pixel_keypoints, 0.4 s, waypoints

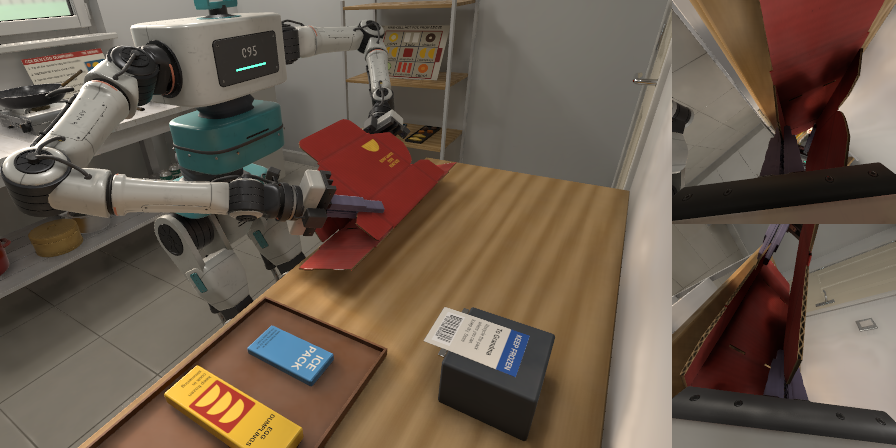R 78 -29 823, 90 5 44, 37 -65 -67, 2. L 95 -127 1036, -15 84 -52, 66 -31 -68, 3. Base. Camera 480, -5 -87 -50

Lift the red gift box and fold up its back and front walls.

R491480497540495505545489509 L544373497540425502536428497
